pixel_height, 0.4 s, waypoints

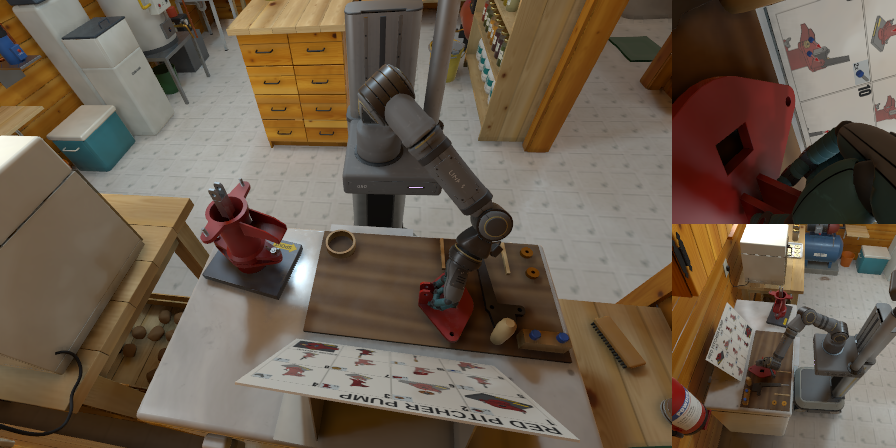R 157 680 324, -46 86 21, -21 12 -97, 11, tips 14 22 104, 13 54 105, 5 37 56. Base. Camera 722, -7 78 63, 100 9 0

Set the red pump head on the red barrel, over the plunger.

R426286083499501491489t504539478i507464478m500500497 B500500500
